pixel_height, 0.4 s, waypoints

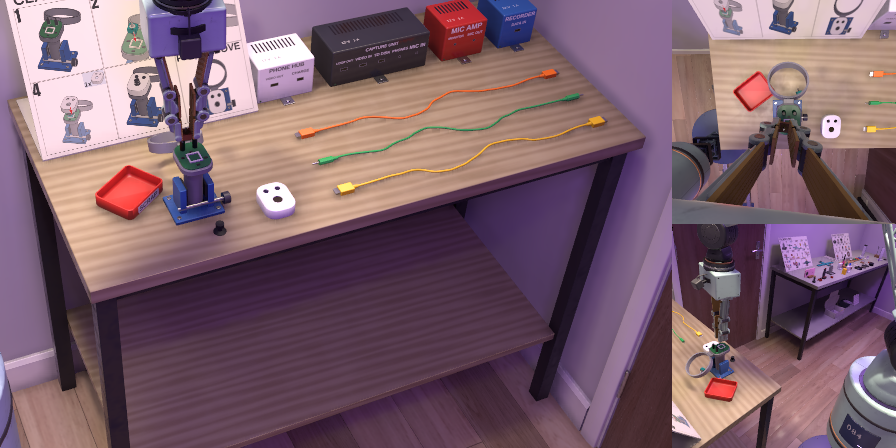R -163 1153 1442, 0 100 1, 96 0 30, 16. Base. Camera 1342, 5 69 73, 100 -7 0

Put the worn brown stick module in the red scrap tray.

R153117190500559500485
